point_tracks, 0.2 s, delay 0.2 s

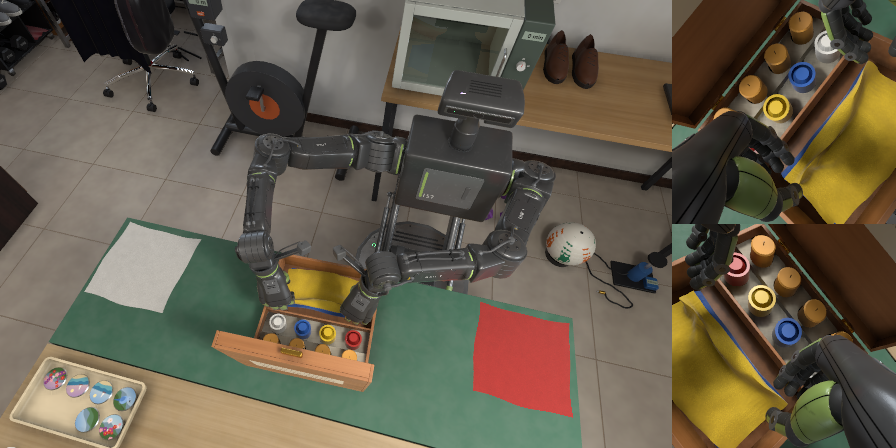R -126 169 1059, 8 9 99, 17 98 -11, 20, tips 15 29 124, 21 64 125, 4 65 126, -12 65 121, -28 66 109. L 48 195 1041, 9 9 99, 53 -85 3, 20, tips 15 -30 124, 21 -64 125, 4 -64 125, -12 -65 122, -27 -66 110. Base. Camera 1864, 1 -54 -84
0: (276.8, 290.3, 0.940)
1: (285.9, 279.4, 1.061)
2: (288.3, 294.6, 1.056)
3: (0.015, 0.029, 0.124)
4: (0.021, 0.064, 0.125)
5: (0.004, 0.065, 0.126)
6: (-0.012, 0.065, 0.121)
7: (-0.028, 0.066, 0.109)
10: (351.4, 303.4, 0.922)
11: (357.6, 291.9, 1.042)
12: (349.5, 305.0, 1.040)
13: (0.015, -0.030, 0.124)
14: (0.021, -0.064, 0.125)
15: (0.004, -0.064, 0.125)
16: (-0.012, -0.065, 0.122)
17: (-0.027, -0.066, 0.110)
base: (0.000, 0.000, 0.000)

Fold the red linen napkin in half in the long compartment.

0: (288.9, 286.9, 0.932)
1: (295.3, 274.1, 1.056)
2: (299.7, 300.4, 1.044)
3: (0.015, 0.014, 0.124)
4: (0.021, 0.079, 0.125)
5: (0.004, 0.079, 0.126)
6: (-0.012, 0.077, 0.122)
7: (-0.028, 0.081, 0.109)
10: (364.7, 300.3, 0.915)
11: (371.8, 287.5, 1.037)
12: (357.4, 310.2, 1.030)
13: (0.015, -0.015, 0.124)
14: (0.021, -0.079, 0.125)
15: (0.004, -0.079, 0.125)
16: (-0.012, -0.076, 0.122)
17: (-0.027, -0.081, 0.110)
